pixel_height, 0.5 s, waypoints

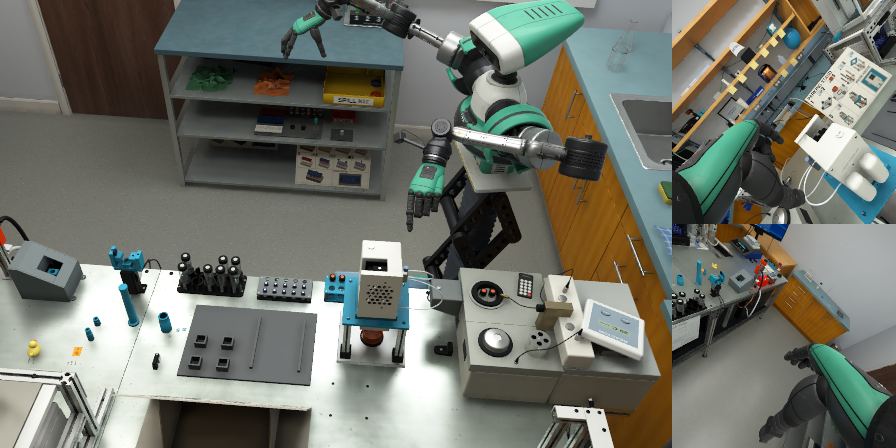R -59 965 1742, 0 100 0, -99 0 -11, 96, tips 15 -12 123, 21 106 124, 4 106 125, -13 107 122, -28 104 102. L 234 1032 1085, -3 94 -33, 39 31 87, 52, tips 15 -1 125, 15 -92 126, 6 -44 74, -10 -40 66, -21 -39 59. Base. Camera 1468, 3 70 72, 100 -4 0

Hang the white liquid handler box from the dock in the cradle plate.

done
